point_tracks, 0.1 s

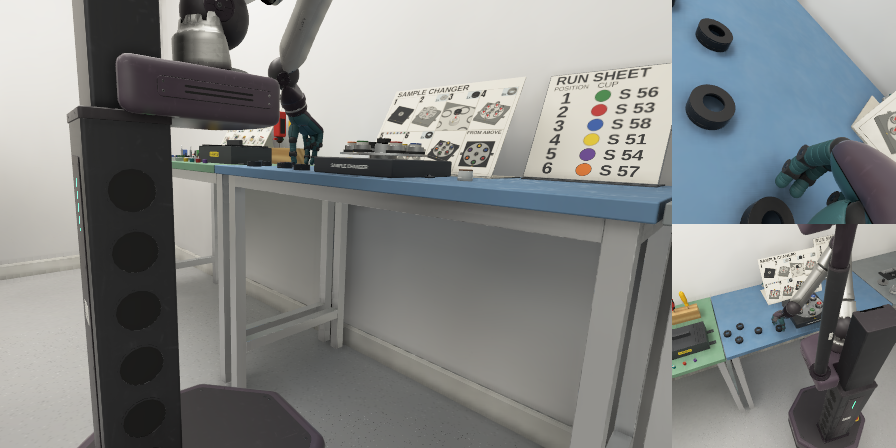R -96 -180 1077, -3 98 17, 46 -14 88, 63, tips 15 8 124, 24 85 125, 6 86 125, -10 40 66, -22 39 60. Base. Camera 861, 3 -98 -17
0: (301.8, 114.7, 1.057)
1: (292.7, 158.7, 1.041)
2: (308.7, 159.0, 1.113)
3: (0.015, 0.008, 0.124)
4: (0.024, 0.085, 0.125)
5: (0.006, 0.086, 0.125)
6: (-0.010, 0.040, 0.066)
7: (-0.022, 0.039, 0.060)
base: (0.000, 0.000, 0.000)

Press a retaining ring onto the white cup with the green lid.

0: (301.9, 118.3, 1.059)
1: (292.7, 162.3, 1.043)
2: (308.7, 162.3, 1.116)
4: (0.024, 0.086, 0.125)
5: (0.006, 0.087, 0.125)
7: (-0.021, 0.039, 0.060)
